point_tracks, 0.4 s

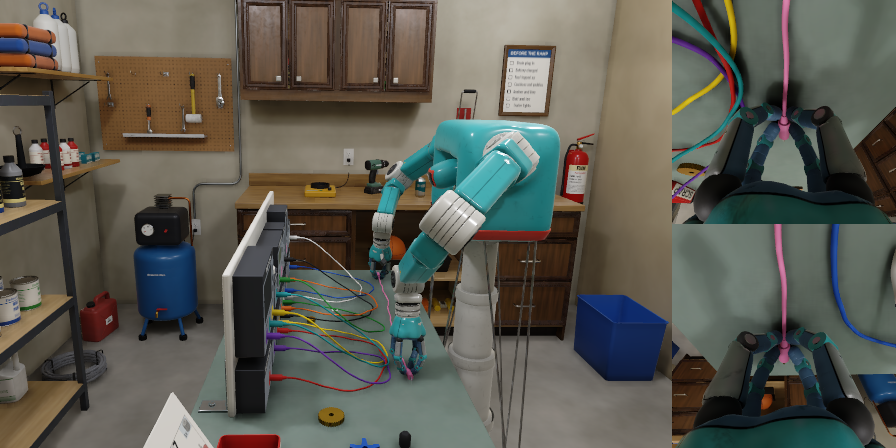R 158 188 1818, -3 90 44, -72 -33 61, 14, tips 0 -12 123, 12 0 124, 0 16 124, -16 0 124. L 171 344 1183, 0 100 4, 64 -4 77, 15, tips 0 12 123, 13 0 123, 0 -16 123, -17 0 124. Base. Camera 626, 2 -97 -24
0: (380.2, 245.4, 1.765)
1: (381.5, 275.7, 1.808)
2: (374.4, 272.1, 1.829)
3: (0.000, -0.012, 0.123)
4: (0.012, 0.000, 0.124)
5: (0.000, 0.016, 0.124)
6: (-0.016, 0.000, 0.124)
10: (406.6, 316.8, 1.178)
11: (410.1, 364.5, 1.196)
12: (402.5, 368.3, 1.170)
13: (0.000, 0.012, 0.123)
14: (0.013, 0.000, 0.123)
15: (0.000, -0.016, 0.123)
16: (-0.017, 0.000, 0.124)
base: (0.000, 0.000, 0.000)

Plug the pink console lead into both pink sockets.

0: (380.0, 246.0, 1.766)
1: (379.9, 275.5, 1.813)
2: (375.7, 273.4, 1.825)
3: (0.000, -0.003, 0.119)
4: (-0.001, 0.000, 0.117)
5: (0.000, 0.002, 0.117)
6: (-0.001, 0.000, 0.117)
10: (406.4, 317.7, 1.178)
11: (408.4, 366.2, 1.191)
12: (404.0, 368.4, 1.175)
13: (0.000, 0.003, 0.118)
14: (-0.003, 0.000, 0.115)
15: (0.000, -0.002, 0.116)
16: (-0.001, 0.000, 0.116)
